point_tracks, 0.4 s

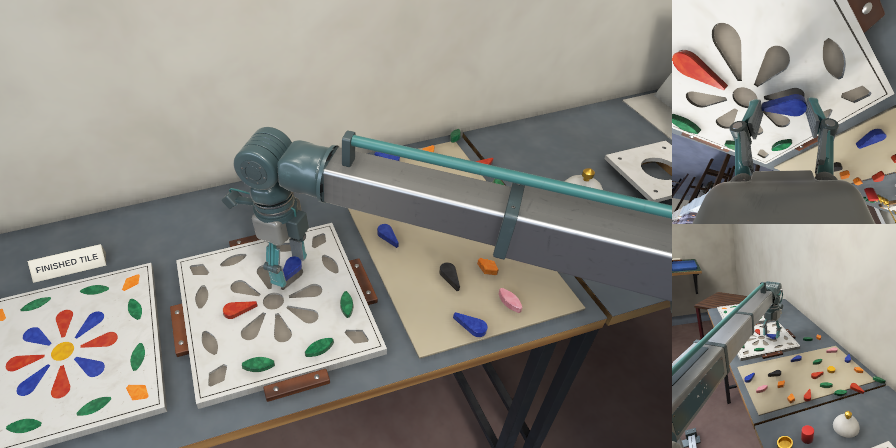R -82 72 975, 10 74 67, 47 -63 62, 56. Base. Camera 780, -4 -71 -70
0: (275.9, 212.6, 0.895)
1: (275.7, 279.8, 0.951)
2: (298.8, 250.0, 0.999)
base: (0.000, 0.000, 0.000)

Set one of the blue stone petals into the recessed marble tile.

0: (277.4, 219.1, 0.903)
1: (278.1, 283.0, 0.964)
2: (298.1, 256.8, 1.005)
